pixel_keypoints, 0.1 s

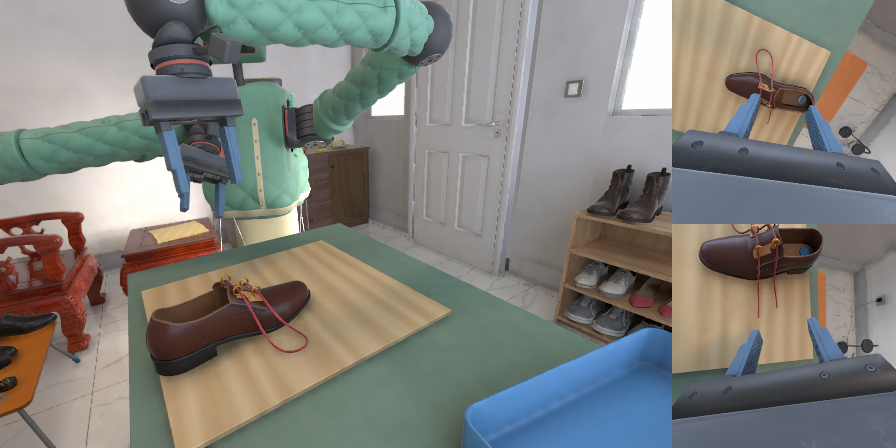R -266 -31 663, 11 94 -33, -68 -17 -71, 60. L -163 -59 430, 17 97 19, -74 25 -63, 60. Base. Camera 344, -5 -95 -32

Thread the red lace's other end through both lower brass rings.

done
